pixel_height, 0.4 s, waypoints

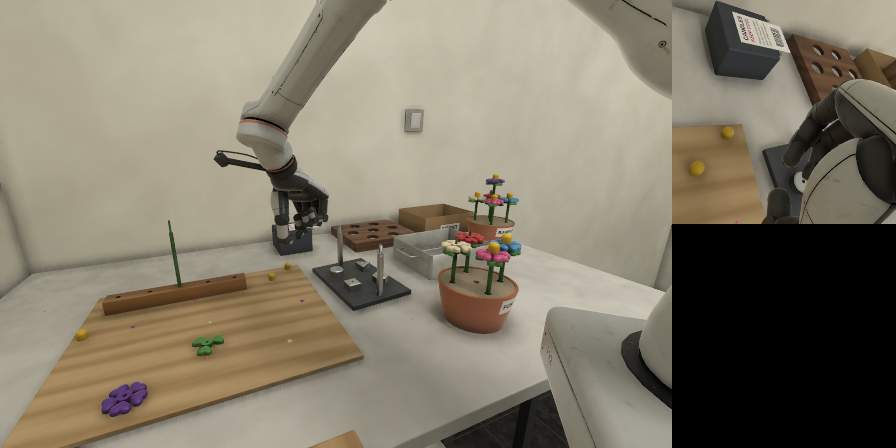R -102 244 704, 1 100 -3, 33 2 94, 13, tips 25 42 155, 25 92 156, 8 61 105, -14 57 93, -31 55 85. Base. Camera 365, 0 27 96, 100 1 0

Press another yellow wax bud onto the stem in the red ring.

R271259063503477501499t500500500i500500500m500500500r500500499l501500500 B500500500
